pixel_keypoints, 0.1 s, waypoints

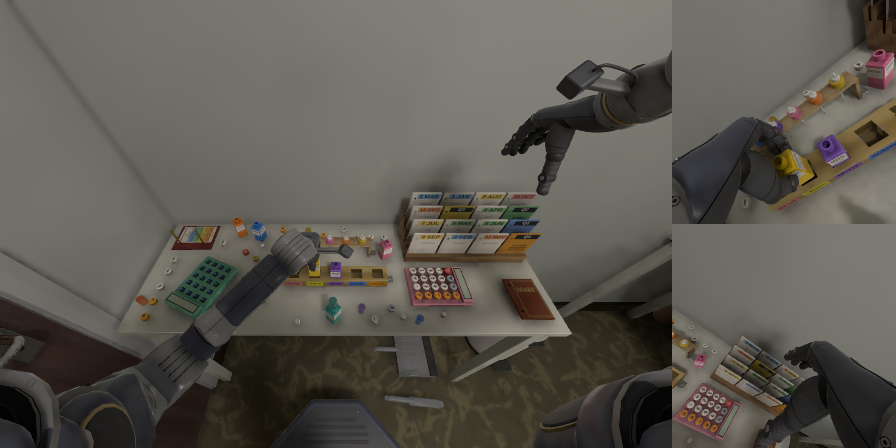R 342 -103 441, 0 67 74, 0 -74 67, 96, tips 15 -12 123, 21 106 124, 4 106 125, -13 107 122, -28 104 102. L -64 106 699, 0 67 75, -1 75 -67, 26, tips 15 -25 124, 24 -67 125, 6 -67 125, -10 -43 56, -22 -42 51. Base. Head 0 48. Camera 694, 0 -67 -74

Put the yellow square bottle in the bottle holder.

R734310500705445501671388500 L473518515476564520477549506t502479494i499510497m499510496r500501501l500500500 B500500500 E495500
